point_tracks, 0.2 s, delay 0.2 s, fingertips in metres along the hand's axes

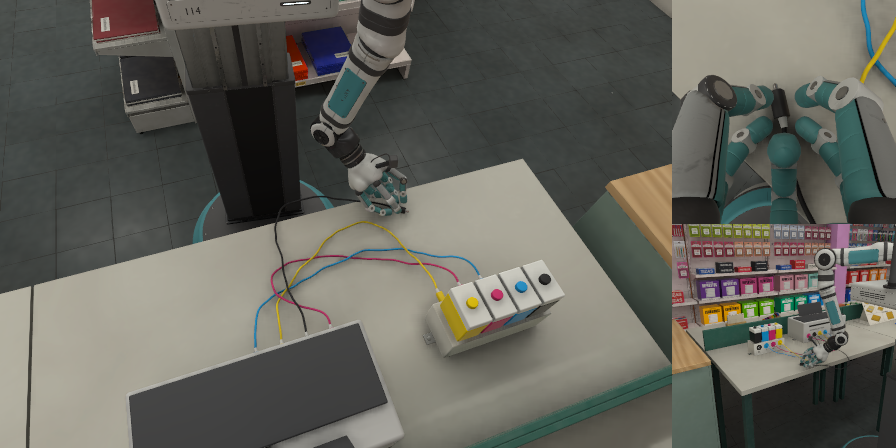R 141 -48 1071, 62 68 39, -79 50 36, 29, tips 0 -28 147, 27 -9 147, 11 15 147, 12 -17 93, -18 -6 147. Camera 897, 4 -53 -85
0: (362.9, 168.4, 1.025)
1: (399.8, 198.5, 1.062)
2: (383.2, 208.8, 1.080)
3 thumb: (0.000, -0.028, 0.147)
4 index: (0.027, -0.009, 0.147)
5 middle: (0.011, 0.015, 0.147)
6 ring: (0.012, -0.017, 0.093)
7 little: (-0.018, -0.006, 0.147)

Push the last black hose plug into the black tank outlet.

0: (363.5, 169.6, 1.028)
1: (399.7, 199.9, 1.066)
2: (384.2, 209.5, 1.083)
5 middle: (0.004, 0.011, 0.146)
6 ring: (0.013, -0.017, 0.093)
7 little: (-0.011, 0.000, 0.146)
